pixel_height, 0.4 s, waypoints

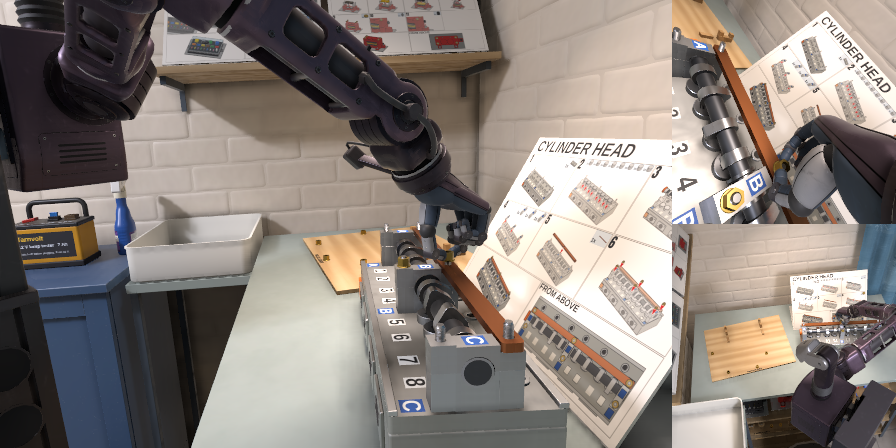R 130 161 515, 0 100 0, 87 0 50, 3, tips 14 27 91, 16 49 92, 6 38 58, -8 34 53, -18 33 47. Base. Camera 294, -1 21 98, 100 5 0

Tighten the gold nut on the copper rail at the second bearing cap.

R448259133500500500506t502497499i499505499m500500499r500500499l500500500 B500500500
